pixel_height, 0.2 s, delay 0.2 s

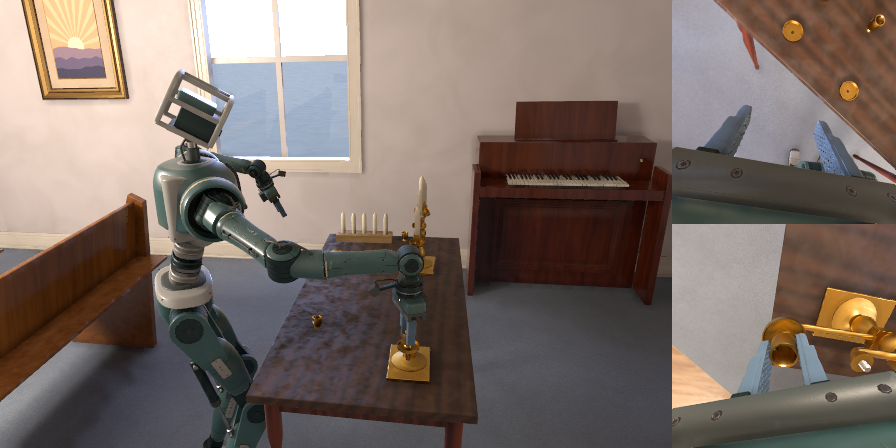R 158 725 1152, -1 100 0, -23 0 97, 29. L -250 693 2079, 39 91 13, 33 -1 -94, 73. Base. Camera 930, -1 34 94, 100 3 0

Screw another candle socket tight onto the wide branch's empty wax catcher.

R408335204499478500512 L280210237 B500500500
